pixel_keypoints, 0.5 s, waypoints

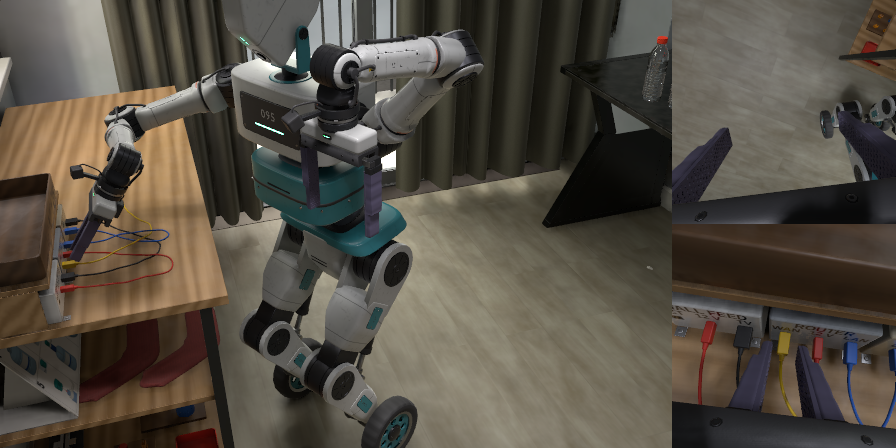R -606 63 1700, -52 80 30, -28 -49 83, 29. L 10 -17 1231, 4 85 52, -71 -34 62, 128. Base. Camera 991, -4 -85 -52

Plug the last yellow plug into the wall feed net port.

R261423539260499542251486539 L502388500 B500500500
